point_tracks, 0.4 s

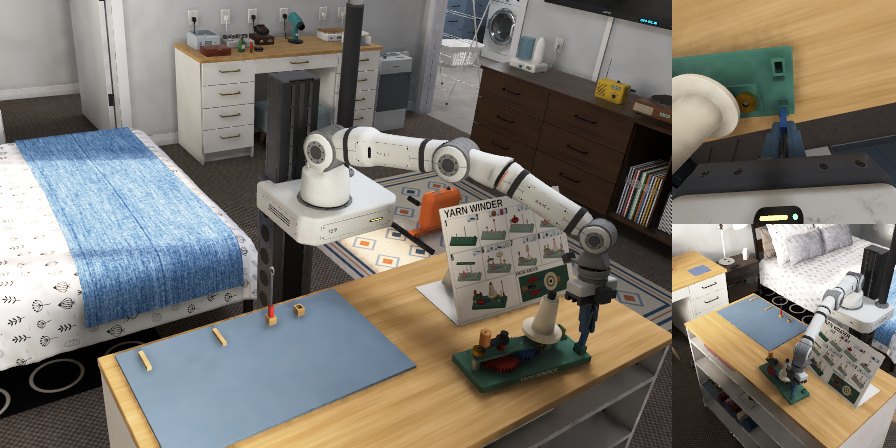R 586 242 1465, 0 96 29, 91 -12 39, 9. Base. Camera 1811, 8 -88 -47
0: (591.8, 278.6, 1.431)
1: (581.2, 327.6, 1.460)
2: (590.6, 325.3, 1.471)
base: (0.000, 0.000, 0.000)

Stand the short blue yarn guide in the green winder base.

0: (591.2, 280.6, 1.433)
1: (582.2, 329.1, 1.464)
2: (588.6, 327.5, 1.472)
